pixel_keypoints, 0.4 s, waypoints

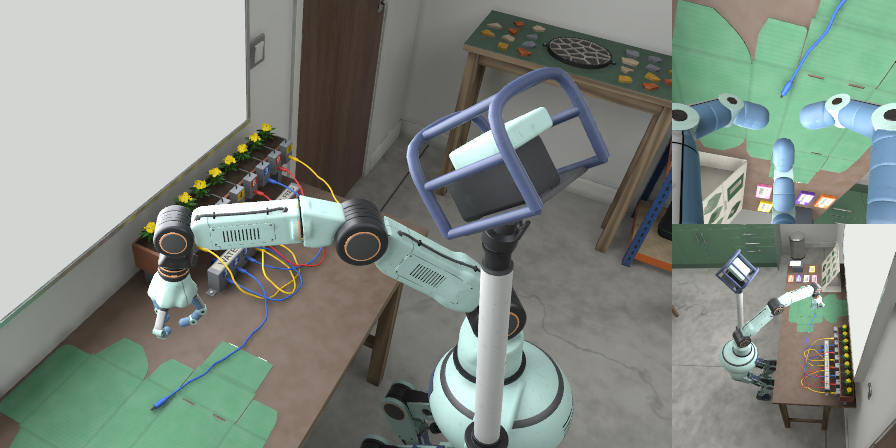R -344 214 1307, -18 80 57, 71 51 -48, 27, tips 0 -21 132, 19 11 132, -18 10 133. Base. Camera 1228, 8 -75 -65

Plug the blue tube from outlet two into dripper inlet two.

R338685555329729553344753552t500499500i500500500m500500500 B500500500
